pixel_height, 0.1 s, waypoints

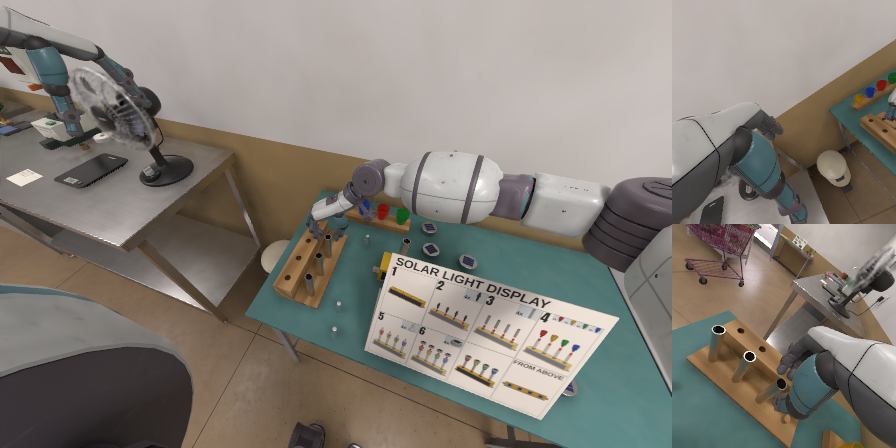R -25 561 448, 0 100 0, -99 0 15, 33, tips 21 32 153, 34 84 155, 9 85 154. L -462 193 475, 0 100 0, -35 0 -94, 119, tips 21 14 152, 30 -130 154, 6 -130 154. Base. Camera 690, 0 75 66, 100 0 0

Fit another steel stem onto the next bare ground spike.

R328236115500500501499t500500501i500499500m500500500 L109111498500501500500 B500500500
